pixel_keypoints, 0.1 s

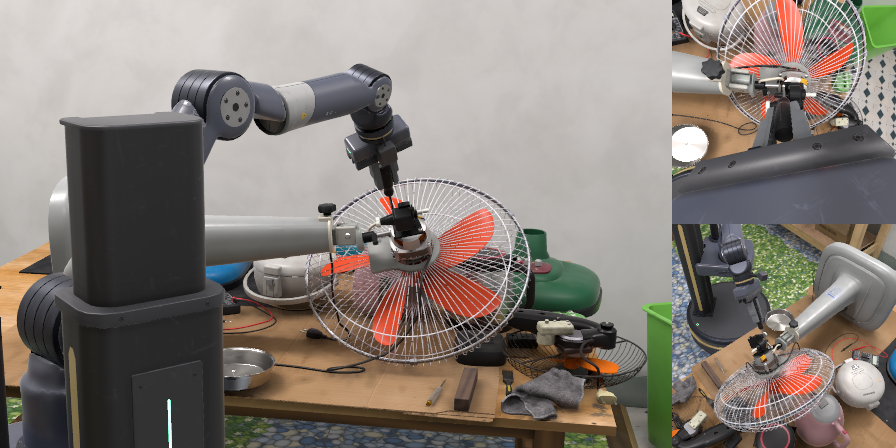R 94 -84 1785, 19 66 73, 89 -42 15, 21. Camera 683, 1 -98 -22

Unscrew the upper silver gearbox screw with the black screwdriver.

R539364501544437502553430500
